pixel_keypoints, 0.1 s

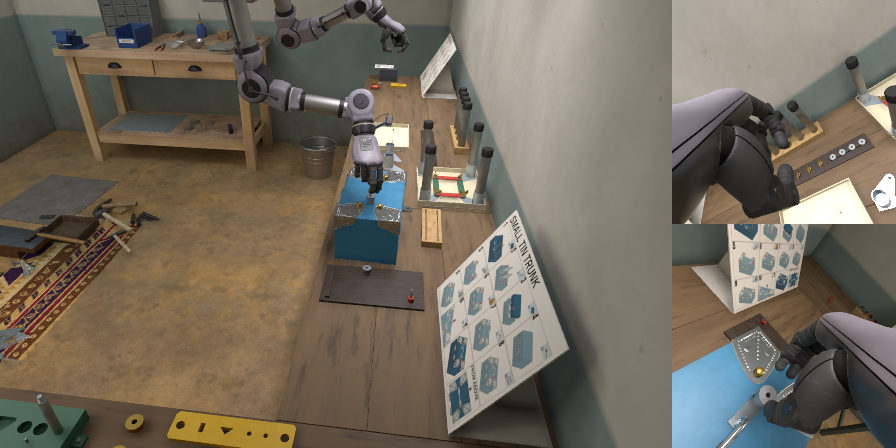R 102 -110 1290, 1 83 55, 17 54 -82, 34, tips 15 22 124, 23 72 125, 5 72 125, -11 40 66, -27 37 60. L 225 -654 1765, 5 84 54, -100 1 7, 7, tips 15 -31 108, 22 -62 109, 5 -43 74, -11 -40 66, -27 -38 59. Base. Camera 1623, 0 -84 -55

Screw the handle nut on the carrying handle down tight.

R536384502532435504537450499t500500500i500500500m500500500r500500500l500500500 L558194500552245500562244500t500499500i500500500m500500500r500500499l500500500
